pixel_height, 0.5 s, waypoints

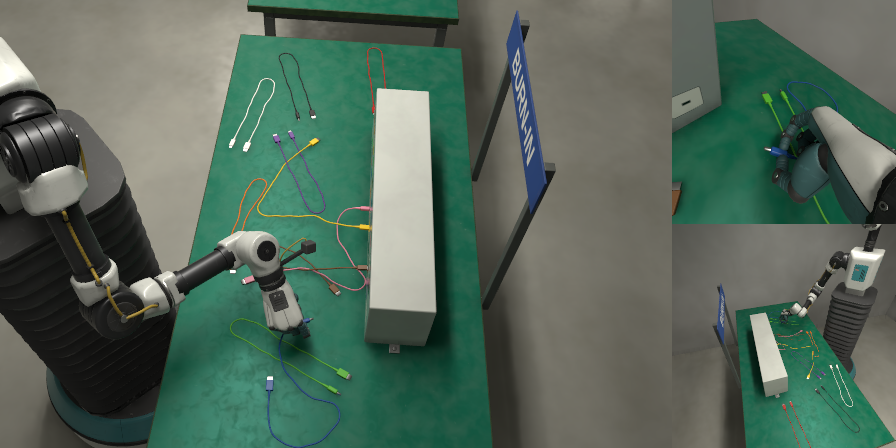R -36 1306 635, 27 96 7, 24 1 -97, 1, tips 18 34 106, 22 54 109, 6 46 62, -10 43 55, -22 42 50. Base. Camera 1344, 3 82 57, 100 -3 0

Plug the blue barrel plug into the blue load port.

R301325038500500500499t502506496i500489492m500500500r500500500l500500500 B521523500
